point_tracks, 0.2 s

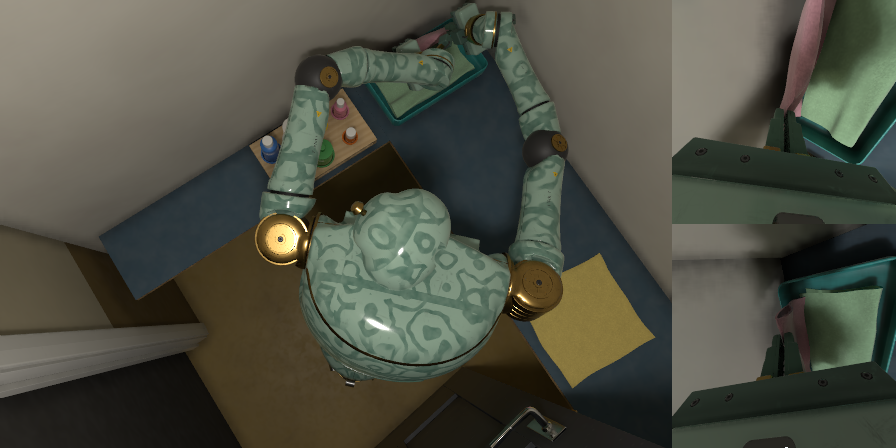R 292 -494 1445, -30 -32 90, 45 78 43, 4. L 151 -406 1430, -31 -33 89, 44 78 45, 4. Base. Camera 1472, 1 -16 -99
0: (475.1, 28.6, 1.337)
1: (448.5, 23.3, 1.439)
2: (451.9, 32.1, 1.450)
10: (416.2, 65.3, 1.323)
11: (397.1, 65.3, 1.435)
12: (393.4, 56.8, 1.425)
base: (0.000, 0.000, 0.000)

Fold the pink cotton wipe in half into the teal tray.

0: (475.6, 32.6, 1.345)
1: (449.7, 28.6, 1.449)
2: (453.7, 38.0, 1.460)
10: (416.7, 69.1, 1.331)
11: (398.4, 70.0, 1.444)
12: (395.1, 62.8, 1.436)
